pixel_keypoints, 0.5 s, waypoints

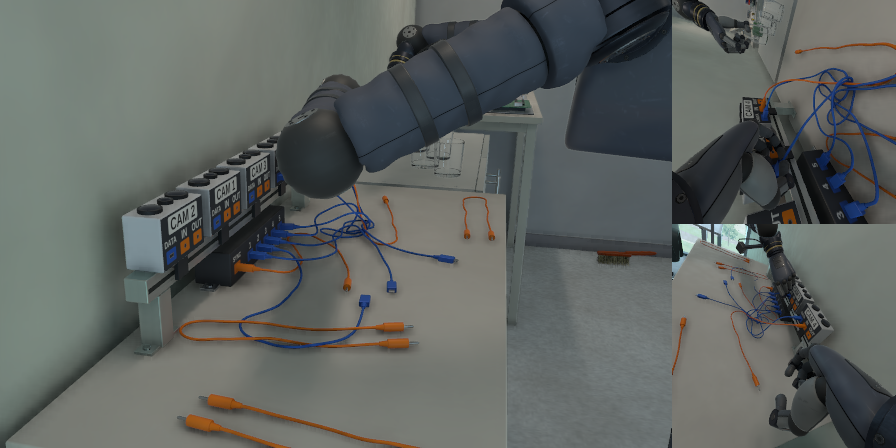R 122 -201 1443, 9 98 17, -75 18 -64, 16, tips 17 25 106, 18 69 107, 7 44 74, -10 40 66, -22 39 60. L -78 -74 1160, -61 70 38, -23 30 -92, 0, tips 18 -38 105, 20 -54 107, 7 -45 62, -10 -43 56, -22 -42 51. Base. Camera 397, 1 -95 -31

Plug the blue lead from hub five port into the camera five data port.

R550279500561361501548363498t500499501i500500500m500500499r500500500l500500499 L497360499454439497458434502t499507502i499493501m500501511r501503509l501502506 B500500500
